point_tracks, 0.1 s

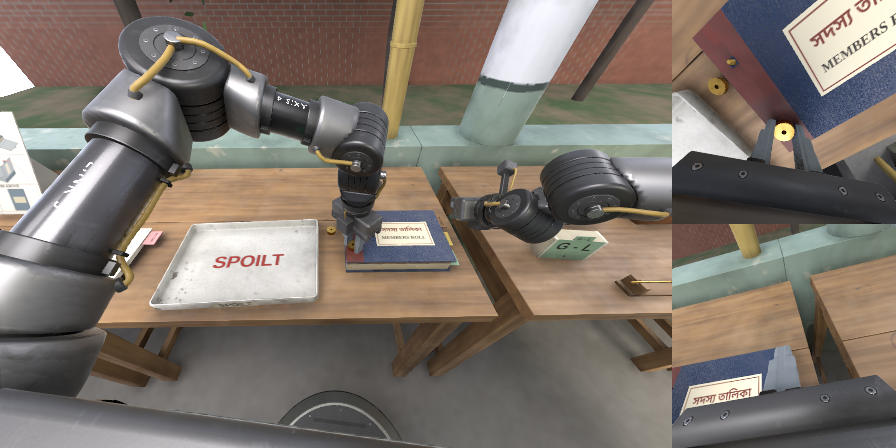R 312 -52 579, -2 -19 98, 100 -2 2, 0. L 43 51 560, 0 70 72, 67 53 -51, 25. Base. Head 6 46. Camera 502, 0 -70 -72
0: (487.5, 208.7, 0.461)
1: (451.7, 202.9, 0.579)
2: (459.4, 202.7, 0.579)
10: (355.7, 207.4, 0.474)
11: (358.8, 248.5, 0.549)
12: (346.1, 238.2, 0.572)
base: (0.000, 0.000, 0.000)
head: (0.100, 0.799)

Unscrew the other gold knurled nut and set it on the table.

0: (487.6, 208.7, 0.461)
1: (451.8, 202.9, 0.579)
2: (459.5, 202.7, 0.579)
10: (355.7, 207.3, 0.475)
11: (356.3, 244.1, 0.559)
12: (348.5, 242.3, 0.563)
